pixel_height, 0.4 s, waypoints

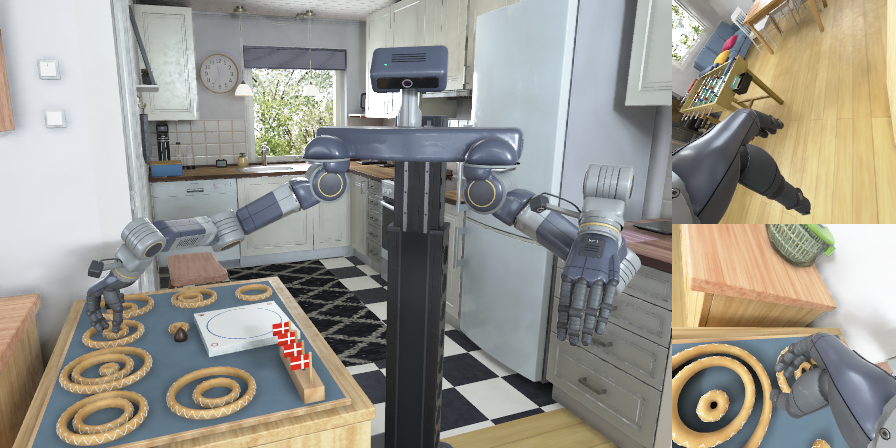R -507 463 1017, 0 100 0, -92 0 40, 23, tips 15 28 124, 24 66 125, 6 66 125, -10 40 66, -22 39 60. L 378 331 737, 0 100 0, 57 0 82, 96, tips 15 12 123, 21 -106 124, 4 -106 125, -13 -107 122, -28 -104 102. Base. Camera 547, 0 22 97, 100 1 0

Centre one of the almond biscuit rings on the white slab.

R091342045501549501501t500500500i500500500r500500500l500500500 L572320216 B500500500
